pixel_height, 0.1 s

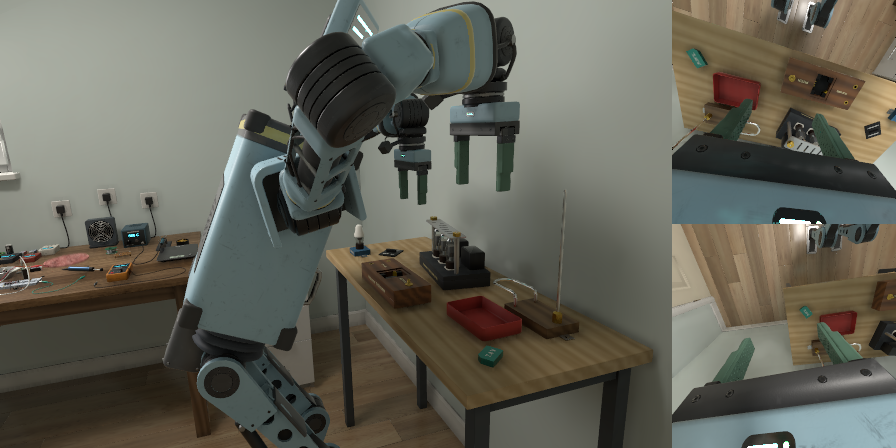R 233 109 710, 0 100 0, -37 0 93, 89. L 185 201 1098, 0 100 0, -32 0 95, 84. Base. Camera 506, -1 23 97, 100 6 0

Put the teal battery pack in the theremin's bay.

R475205356500462500467 L409201284500476500467 B500500500
